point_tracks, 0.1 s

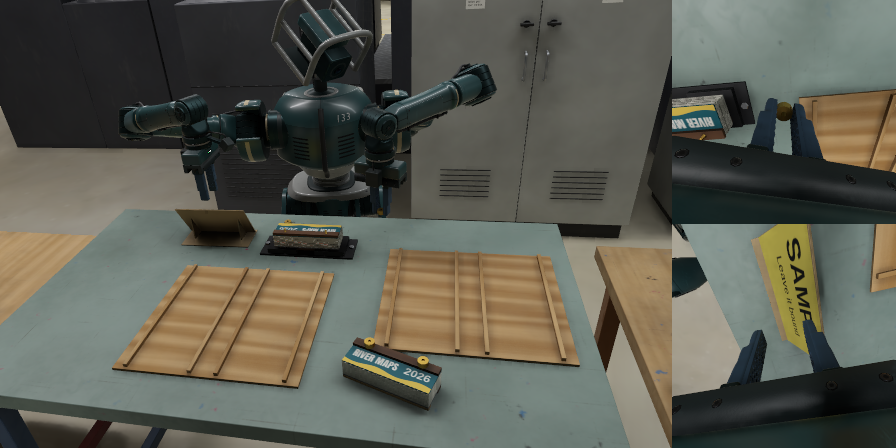R -320 -83 1298, 7 86 50, -19 51 -84, 42. L 107 -36 1215, 7 86 51, 87 20 -45, 17. Base. Camera 696, -7 -86 -51
0: (198.1, 145.1, 1.237)
1: (212.6, 184.3, 1.324)
2: (202.9, 195.5, 1.271)
10: (379.0, 160.6, 1.154)
11: (387.4, 209.0, 1.207)
12: (373.3, 206.1, 1.223)
base: (0.000, 0.000, 0.000)

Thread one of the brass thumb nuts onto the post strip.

0: (198.2, 145.1, 1.237)
1: (212.8, 184.4, 1.324)
2: (203.0, 195.6, 1.272)
10: (357.6, 162.4, 1.152)
11: (365.3, 210.3, 1.207)
12: (353.6, 208.6, 1.217)
